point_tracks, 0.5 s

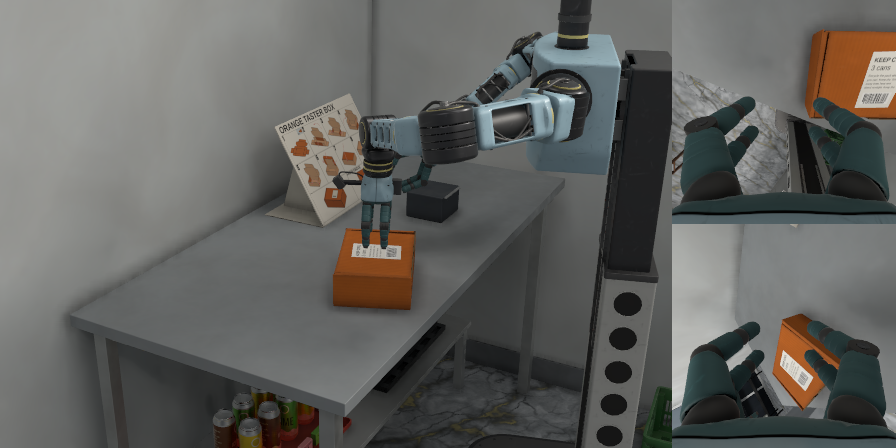R 152 -118 2174, -73 66 16, 67 64 38, 48, tips 18 -32 131, 19 32 131, -19 32 131, -19 -32 131. L 84 21 1804, 0 92 38, 11 -38 92, 59, tips 18 38 131, 19 -38 131, -19 -38 131, -19 38 131. Base. Camera 922, 0 -92 -38
0: (431.8, 143.4, 2.155)
1: (387.1, 166.8, 2.161)
2: (404.6, 184.9, 2.187)
3: (0.018, -0.032, 0.131)
4: (0.019, 0.032, 0.131)
5: (-0.019, 0.032, 0.131)
6: (-0.019, -0.032, 0.131)
10: (376.6, 178.8, 1.758)
11: (376.6, 226.0, 1.841)
12: (373.9, 240.9, 1.768)
13: (0.018, 0.038, 0.131)
14: (0.019, -0.038, 0.131)
15: (-0.019, -0.038, 0.131)
16: (-0.019, 0.038, 0.131)
base: (0.000, 0.000, 0.000)

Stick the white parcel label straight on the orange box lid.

0: (434.0, 137.1, 2.153)
1: (389.2, 160.6, 2.158)
2: (406.7, 178.8, 2.184)
6: (-0.019, -0.033, 0.131)
10: (381.8, 173.5, 1.748)
11: (381.7, 221.2, 1.830)
12: (379.3, 236.0, 1.757)
